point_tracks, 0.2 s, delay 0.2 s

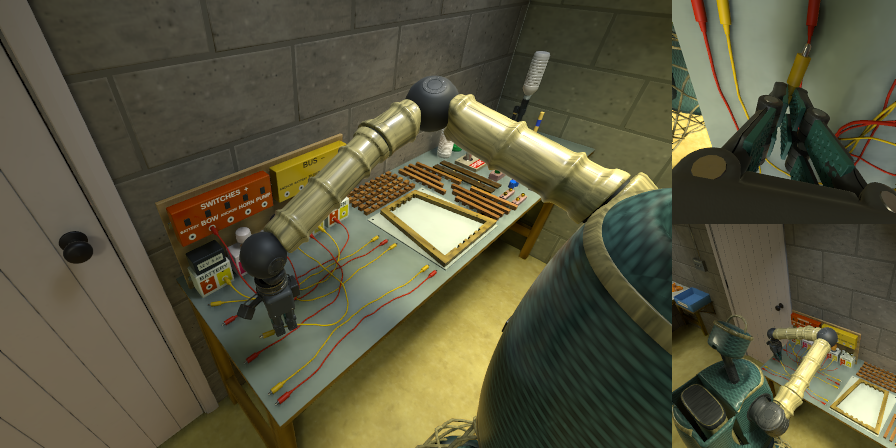R -119 231 784, 7 75 66, -47 -56 68, 6. Camera 762, 1 -78 -63
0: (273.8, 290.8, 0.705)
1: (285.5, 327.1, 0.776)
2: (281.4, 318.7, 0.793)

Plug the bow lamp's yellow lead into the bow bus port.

0: (300.2, 241.1, 0.763)
1: (307.3, 279.8, 0.832)
2: (306.6, 273.8, 0.847)
